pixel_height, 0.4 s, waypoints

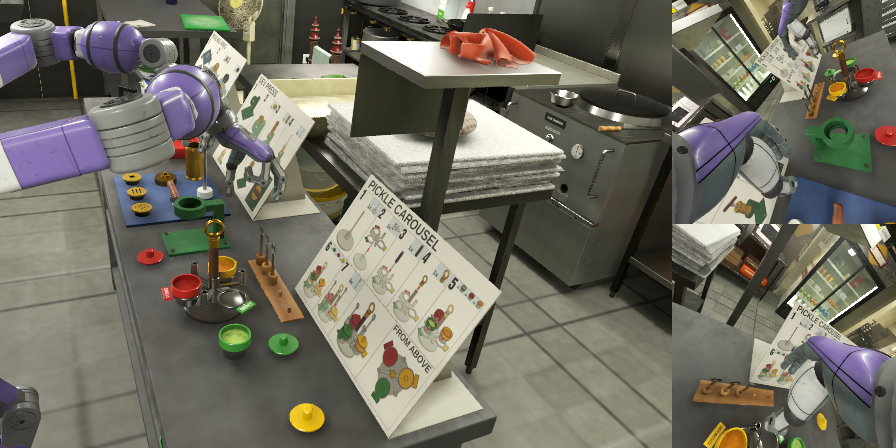R -110 520 1017, 2 99 -14, 100 -2 -1, 73, tips 15 3 125, 24 91 126, 6 91 125, -10 40 66. L -285 546 1291, 1 100 0, -92 1 40, 33, tips 15 -23 124, 24 -70 125, 6 -70 125, -10 -40 66. Base. Camera 748, 5 49 87, 99 -11 0

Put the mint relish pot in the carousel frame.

R256191253510496499501i500500500m500500500r500500500 L193143202t500500500i500500500r500500500 B500500500
